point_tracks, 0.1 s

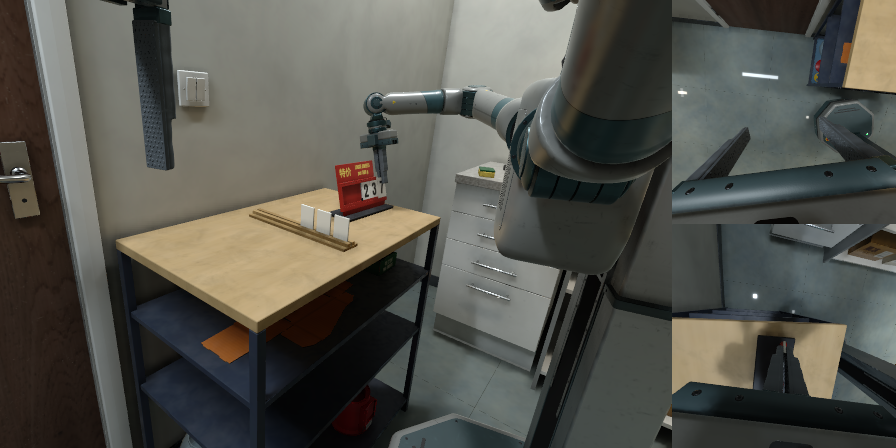R 165 -154 1303, 13 98 17, 74 2 -67, 4. L -186 -43 273, -7 94 33, 38 -28 88, 128. Base. Camera 369, 7 -94 -33
0: (378.2, 144.7, 1.283)
1: (379.0, 179.4, 1.311)
2: (384.7, 179.0, 1.295)
10: (53.2, -23.1, 0.233)
11: (162.6, 153.6, 0.338)
12: (-45.6, 184.7, 0.208)
base: (0.000, 0.000, 0.000)

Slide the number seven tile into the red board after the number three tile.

0: (374.8, 145.0, 1.268)
1: (376.1, 180.0, 1.295)
2: (380.8, 179.7, 1.281)
10: (53.2, -23.0, 0.234)
11: (162.5, 153.6, 0.339)
12: (-45.6, 184.7, 0.208)
